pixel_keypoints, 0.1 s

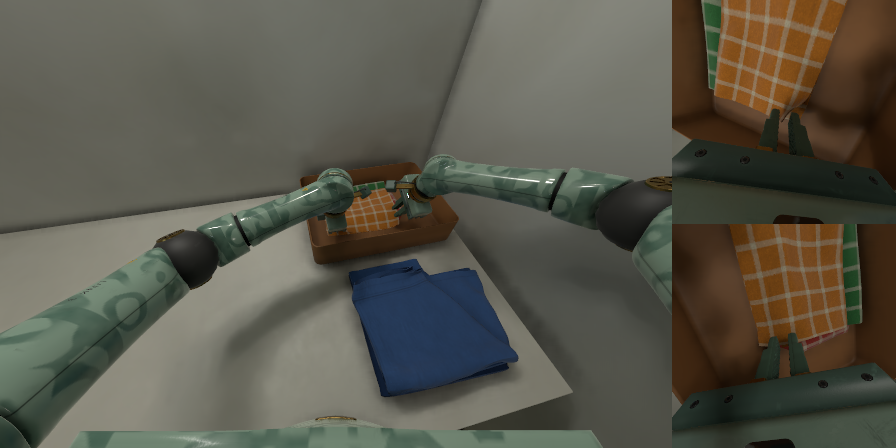R 189 -42 689, -21 33 92, -20 -94 29, 13. L -9 -7 667, -3 30 95, 19 94 -29, 14. Base. Head 0 49. Camera 553, 0 -66 -75

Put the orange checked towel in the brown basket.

R581453500561486500558471500 L497473499
